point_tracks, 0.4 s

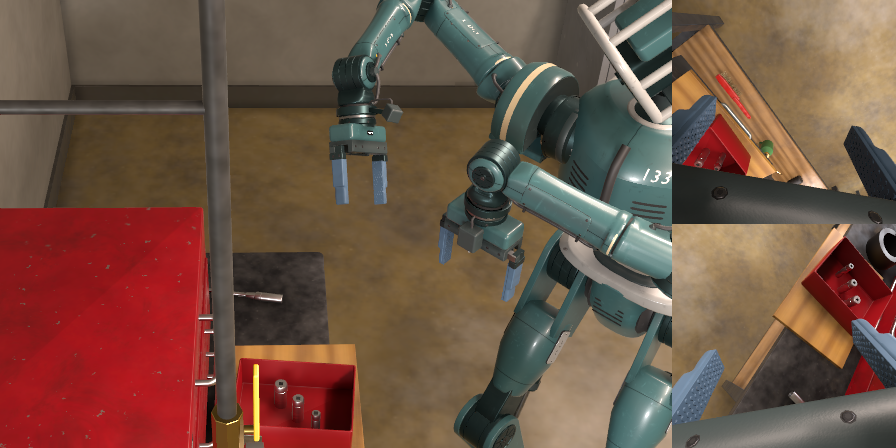R 43 -45 1892, 6 100 -2, -55 2 -83, 110. L 216 76 1728, -4 76 65, 74 45 -49, 110. Camera 1426, 4 -76 -65
0: (356.6, 125.4, 1.894)
1: (380.6, 196.4, 1.946)
2: (339.4, 196.1, 1.837)
10: (485.0, 212.5, 1.650)
11: (509.9, 292.7, 1.696)
12: (442.0, 252.6, 1.760)

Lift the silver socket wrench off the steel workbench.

0: (334.2, 140.3, 1.925)
1: (361.2, 212.0, 1.889)
2: (285.5, 197.4, 1.879)
10: (485.0, 212.7, 1.650)
11: (510.0, 292.8, 1.696)
12: (442.1, 252.8, 1.760)
